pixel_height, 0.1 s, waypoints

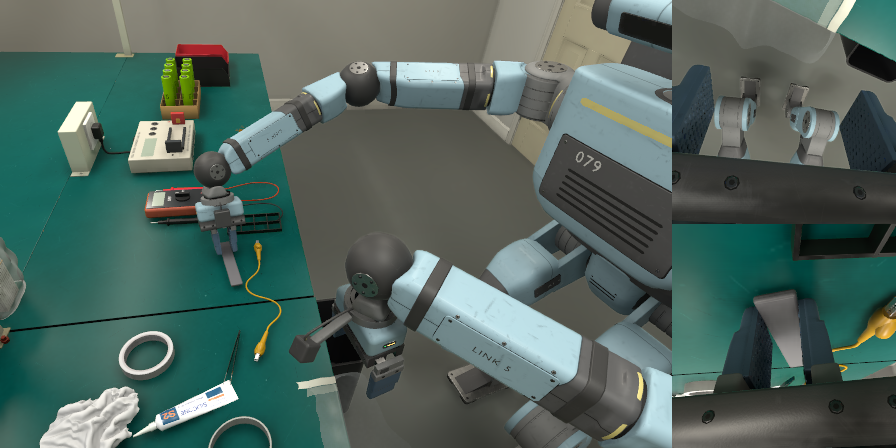R -201 651 711, 14 93 -34, 92 0 38, 23. L 74 509 346, 0 100 0, -44 0 90, 94. Camera 670, 5 63 78, 100 -7 0

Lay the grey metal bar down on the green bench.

R225245018500500500524 L361354161
